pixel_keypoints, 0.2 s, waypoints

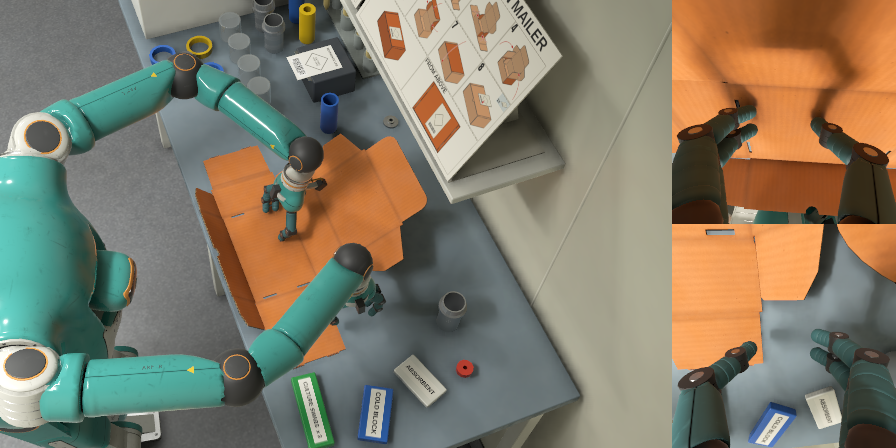R 33 180 1787, 2 47 88, 92 -35 17, 59, tips 0 -39 145, 12 38 147, -12 38 147. L -129 -7 1933, -29 56 78, 35 82 -45, 59, tips 0 39 146, 12 -38 146, -12 -38 146. Base. Camera 1662, 4 -53 -85

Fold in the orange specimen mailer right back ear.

R508576524488624523526602523t500500500i500500500m500500500 L454451506446522505434474506t500503500i500504501m500500500 B500500500
